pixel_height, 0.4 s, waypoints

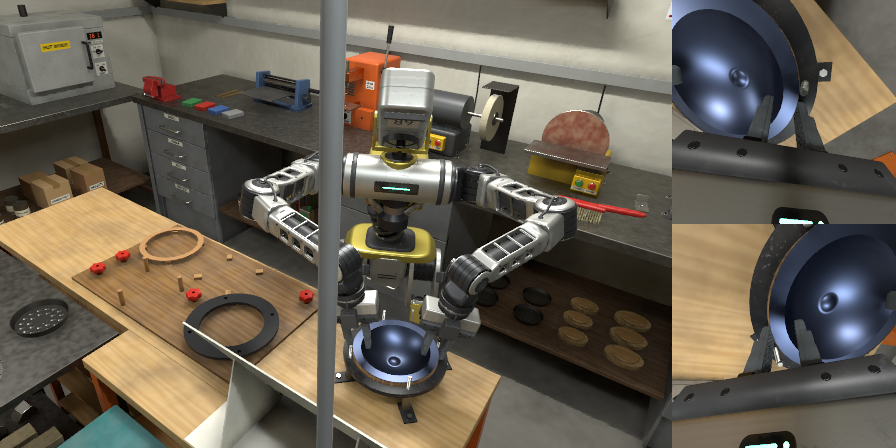R 69 744 767, 21 98 -2, 97 -21 -14, 27. L 226 743 744, -19 98 3, 97 19 -13, 27. Base. Camera 823, 1 51 86, 100 -3 0

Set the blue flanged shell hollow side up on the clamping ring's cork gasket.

R360340080499500497498 L430349081500501503498 B500500500
